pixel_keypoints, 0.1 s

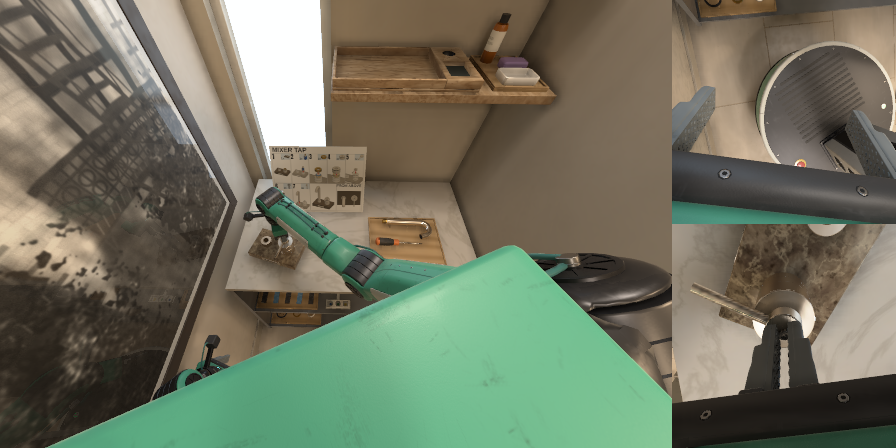R -200 50 899, 1 57 82, -28 -79 55, 8. L -272 412 679, 25 29 92, 93 18 -31, 110. Base. Head -23 54. Camera 1622, 0 -58 -81

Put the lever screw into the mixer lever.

R441490498448524494446512501 L375731500 B500500500 E501500
